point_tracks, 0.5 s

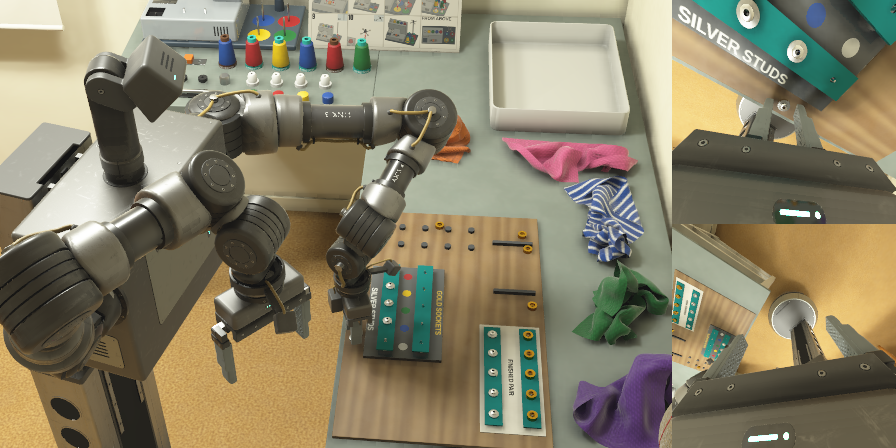R -93 169 1320, 3 75 66, -77 44 -46, 110. L 34 208 1914, 3 75 66, 24 64 -73, 30. Base. Camera 1452, -3 -75 -66
0: (257.9, 285.4, 1.240)
1: (303.5, 325.4, 1.350)
2: (225.4, 373.6, 1.290)
10: (351.5, 286.3, 1.835)
11: (355.9, 339.3, 1.896)
12: (349.4, 320.9, 1.932)
base: (0.000, 0.000, 0.000)

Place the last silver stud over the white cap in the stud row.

0: (257.6, 285.5, 1.240)
1: (303.2, 325.4, 1.350)
2: (225.1, 373.7, 1.290)
10: (351.3, 290.1, 1.841)
11: (355.8, 342.9, 1.901)
12: (349.2, 324.5, 1.938)
